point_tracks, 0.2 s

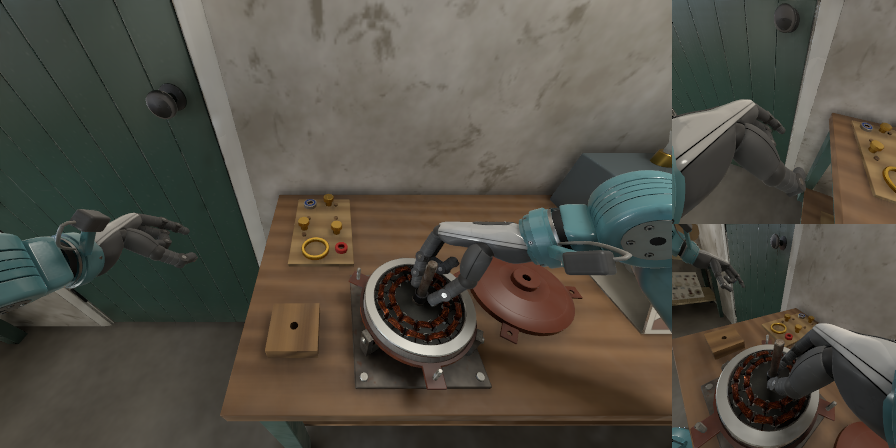R 129 89 366, -43 81 41, -50 -59 63, 9, tips 16 29 125, 16 61 126, 7 44 69. L -262 34 448, 60 26 76, 57 52 -63, 43, tips 15 -8 119, 15 -90 126, 6 -43 75. Base. Head 0 43. Camera 414, 0 -73 -68
0: (481.5, 216.7, 0.318)
1: (433.2, 293.0, 0.357)
2: (418.5, 278.0, 0.375)
3: (0.016, 0.029, 0.125)
4: (0.016, 0.061, 0.126)
5: (0.007, 0.044, 0.069)
10: (95.1, 225.4, 0.357)
11: (188.9, 253.4, 0.428)
12: (181.5, 232.7, 0.468)
13: (0.015, -0.008, 0.119)
14: (0.015, -0.090, 0.126)
15: (0.006, -0.043, 0.075)
base: (0.000, 0.000, 0.000)
head: (-0.002, 0.750)

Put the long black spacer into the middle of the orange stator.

0: (503.0, 199.2, 0.315)
1: (451.3, 278.4, 0.353)
2: (433.5, 261.1, 0.375)
3: (0.016, 0.025, 0.124)
4: (0.015, 0.067, 0.125)
5: (0.007, 0.044, 0.070)
10: (140.1, 206.3, 0.382)
11: (219.4, 235.3, 0.459)
12: (211.7, 220.5, 0.490)
13: (0.016, -0.017, 0.106)
14: (0.015, -0.080, 0.109)
15: (0.006, -0.043, 0.074)
head: (-0.003, 0.748)
